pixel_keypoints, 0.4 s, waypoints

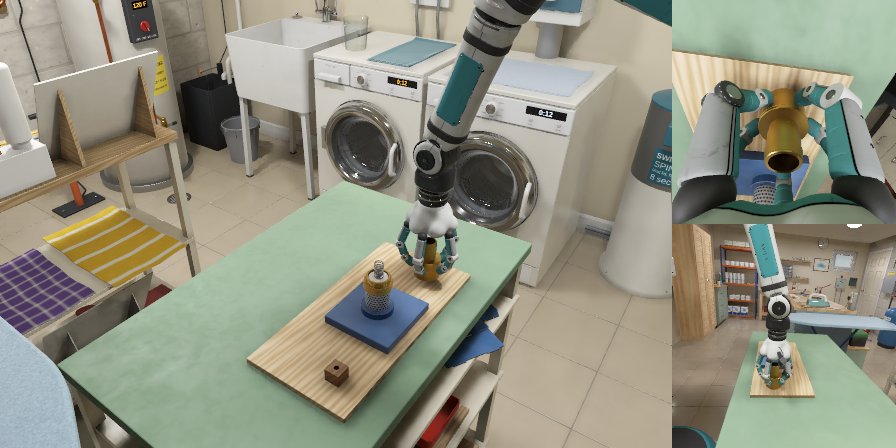R 196 79 1144, 3 84 54, 11 53 -84, 50, tips 0 -33 146, 31 -10 146, 19 26 147, -20 27 146, -32 -10 147. Base. Camera 730, -2 -84 -54

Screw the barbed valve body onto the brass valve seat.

R594480498586541493594563504t500513495i484506493m490486492r510486493l520506492 B500500500
